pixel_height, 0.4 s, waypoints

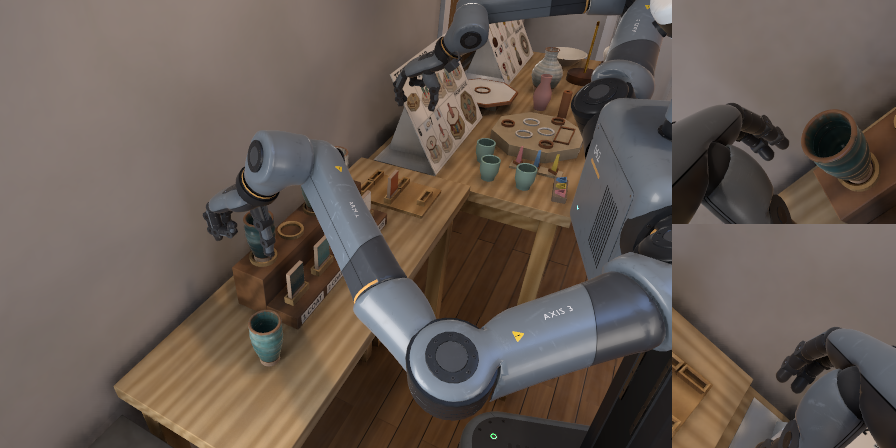R 186 506 1172, 4 99 15, -87 -4 49, 59, tips 17 9 124, 27 85 125, 6 85 125, -13 41 67. L -167 536 683, 0 100 0, 85 0 -53, 85, tips 17 4 124, 28 -97 125, 6 -97 125, -13 -40 66. Camera 723, -1 60 80, 100 2 0

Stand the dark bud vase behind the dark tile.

R416101217500500500501t500500500i500500500m500500500r500500499 L261305128501489500499t500500500i500500500m500500500r500500500
